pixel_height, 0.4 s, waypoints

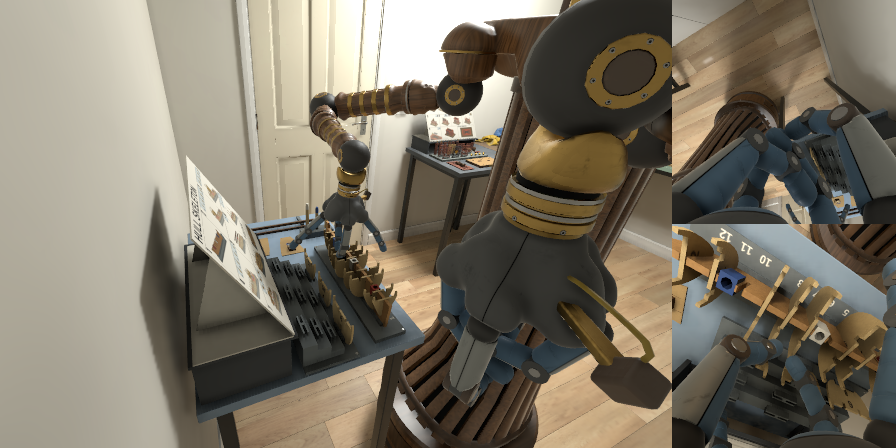R 30 524 789, -9 100 -1, 14 1 -99, 12, tips 0 -15 178, 134 0 166, 0 16 179, -135 0 166. L 161 288 212, 1 100 0, -73 1 -68, 3, tips 0 15 165, -25 0 113, -1 -7 177, 15 0 151. Base. Camera 645, 2 49 87, 100 -4 0

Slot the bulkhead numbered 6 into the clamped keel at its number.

R338252126500534502501t500499500i511500491m500500500r490500492 L481373356500500500501t500501501i499500501m500499499r502500498 B500500500
